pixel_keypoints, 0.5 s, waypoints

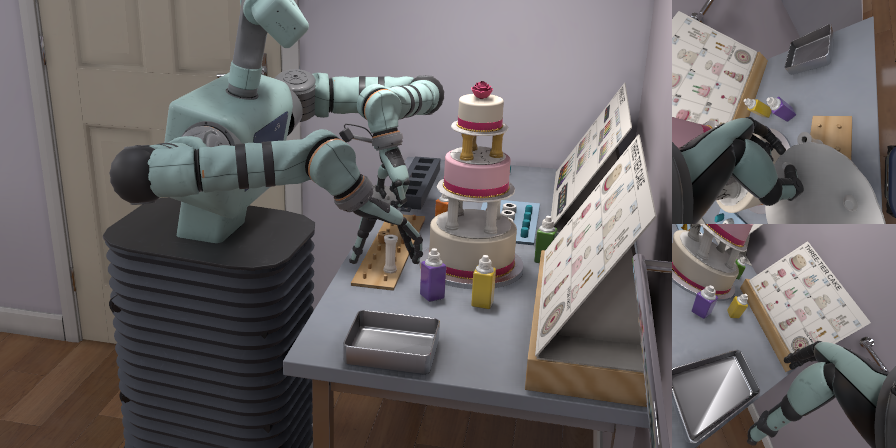R 79 54 1437, 0 92 38, 99 -4 11, 81, tips 13 -10 103, 18 89 104, 3 90 105. L 110 -44 1828, -14 81 56, -59 -53 61, 10, tips 15 -23 90, 15 -54 92, 6 -38 53. Base. Camera 813, 0 -92 -39

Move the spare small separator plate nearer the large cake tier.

R549445500t500500500i500500500m500500500 L562450410543527406552534411t500495497i501506498m500500500 B500500500
